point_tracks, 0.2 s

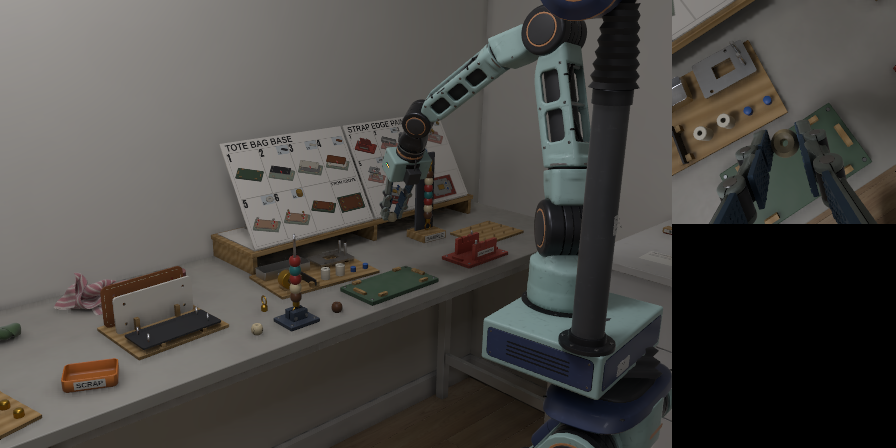R 140 -34 1730, -16 71 69, 94 -11 33, 25. Base. Camera 677, -1 -95 -30
0: (402.3, 172.8, 1.647)
1: (383.1, 210.3, 1.722)
2: (399.6, 208.4, 1.737)
base: (0.000, 0.000, 0.000)

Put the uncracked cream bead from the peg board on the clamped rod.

0: (390.1, 172.0, 1.609)
1: (370.1, 210.8, 1.681)
2: (384.4, 208.6, 1.698)
